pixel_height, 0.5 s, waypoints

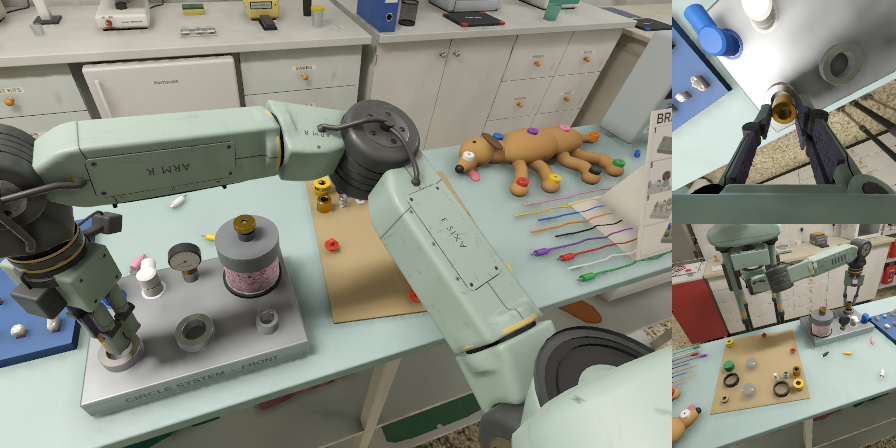R -273 446 251, 1 100 0, 97 -1 -23, 31. Base. Camera 558, 4 69 72, 100 -5 0

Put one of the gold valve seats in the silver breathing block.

R106328110500500501498 B500500500
